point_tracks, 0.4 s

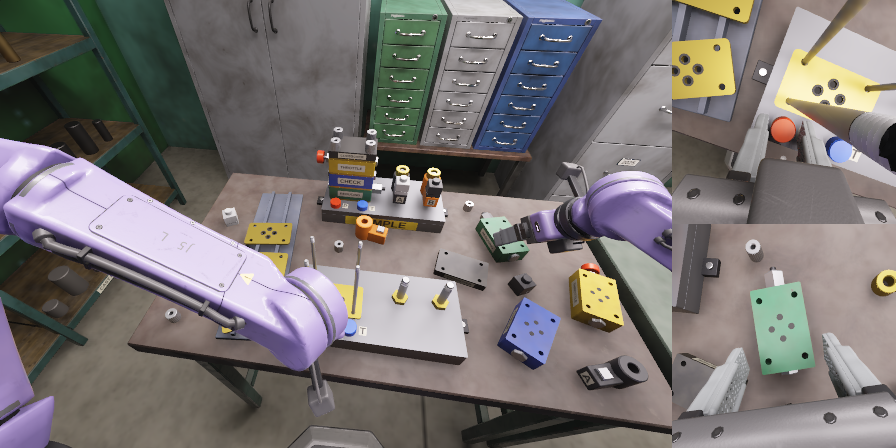R 380 26 580, -6 24 97, 99 -10 9, 77. L -41 164 466, -2 36 93, 100 -4 4, 33. Base. Camera 515, 0 -67 -74
0: (569.1, 221.3, 0.464)
1: (496.5, 238.1, 0.576)
2: (540.4, 233.2, 0.585)
10: (305.0, 318.8, 0.354)
11: (326.5, 320.8, 0.467)
12: (294.6, 322.7, 0.465)
base: (0.000, 0.000, 0.000)

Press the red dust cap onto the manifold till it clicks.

0: (569.0, 221.4, 0.464)
1: (496.4, 238.1, 0.576)
2: (540.3, 233.3, 0.585)
10: (303.5, 313.9, 0.339)
11: (326.0, 314.8, 0.453)
12: (293.2, 316.8, 0.451)
